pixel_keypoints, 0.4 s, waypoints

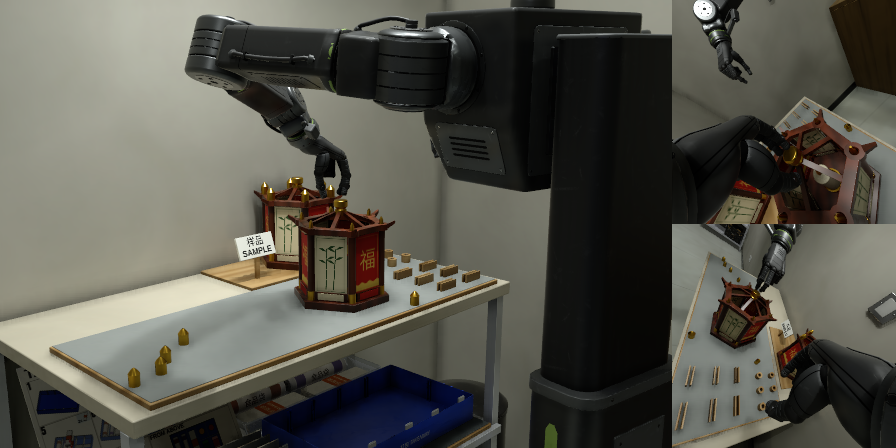R 245 -157 1724, 0 98 21, -100 2 -8, 22, tips 12 16 104, 12 63 106, 5 36 62, -8 34 55, -18 33 50. L -8 -65 1532, 4 97 23, -78 17 -60, 33, tips 13 -20 105, 18 -66 107, 3 -66 107, -8 -34 55, -18 -33 50. Base. Camera 507, 0 -98 -22

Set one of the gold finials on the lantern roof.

R611310499617392499601392500t500500500i500499500m500500500r500500500l500500500 L418357417406460415437452421t500510499i502498499m502498498r500500500l500500500 B500500500
